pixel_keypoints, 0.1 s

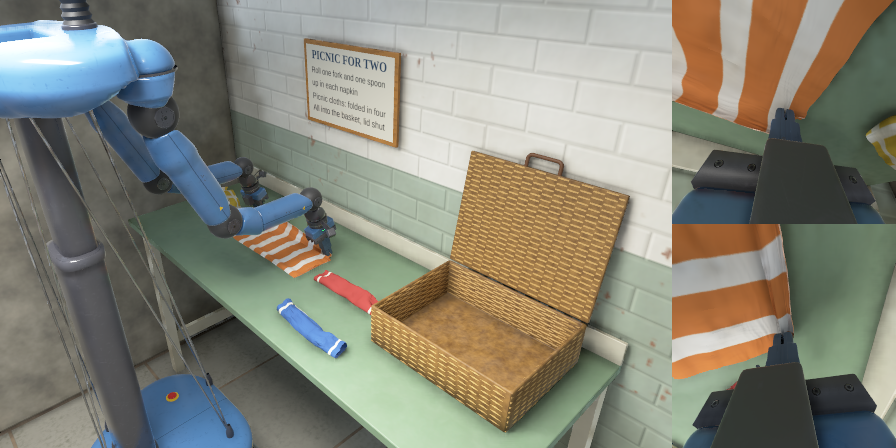R -31 92 1795, 23 77 60, 71 -55 44, 2. L -290 -38 2052, 23 76 60, -80 -21 56, 2. Base. Camera 1772, -3 -88 -47

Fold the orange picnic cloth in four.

R482500500487543499493536501 L416449501423483502429486499 B500500500
